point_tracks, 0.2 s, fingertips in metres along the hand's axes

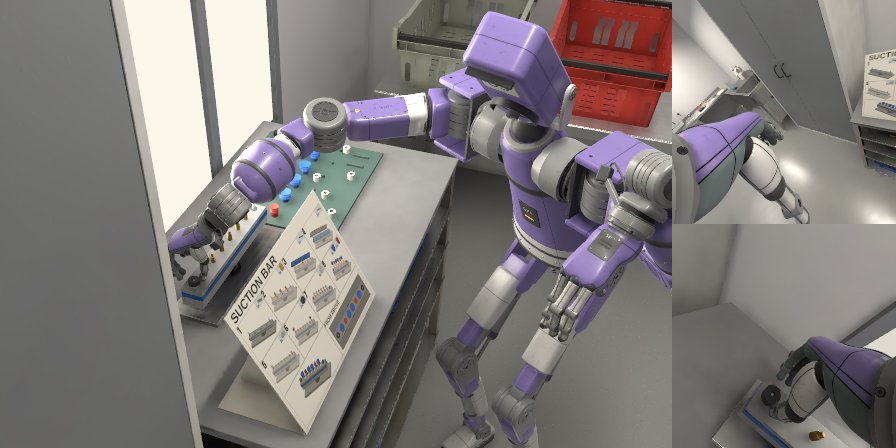R -320 110 1709, 0 78 62, -98 -13 17, 33, tips 14 19 125, 24 68 125, 6 68 124, -10 41 60. L 354 122 1155, 0 79 62, 79 -38 48, 96, tips 15 12 123, 21 -106 124, 4 -106 125, -13 -107 122. Base. Camera 2033, 0 -79 -62
0: (182.1, 230.5, 1.635)
1: (200.3, 275.0, 1.705)
2: (177.5, 271.4, 1.714)
3 thumb: (0.014, 0.019, 0.125)
4 index: (0.024, 0.068, 0.125)
5 middle: (0.006, 0.068, 0.124)
6 ring: (-0.010, 0.041, 0.060)
10: (590.4, 243.1, 1.081)
11: (599.0, 289.3, 1.183)
12: (548.1, 322.7, 1.128)
13 thumb: (0.015, 0.012, 0.123)
14 index: (0.021, -0.106, 0.124)
15 middle: (0.004, -0.106, 0.125)
16 ring: (-0.013, -0.107, 0.122)
base: (0.000, 0.000, 0.000)

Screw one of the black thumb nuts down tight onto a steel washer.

0: (182.1, 233.2, 1.628)
1: (197.1, 277.3, 1.699)
2: (180.7, 274.7, 1.705)
3 thumb: (0.019, 0.024, 0.124)
10: (590.1, 243.3, 1.081)
11: (598.8, 289.4, 1.183)
12: (548.0, 323.0, 1.128)
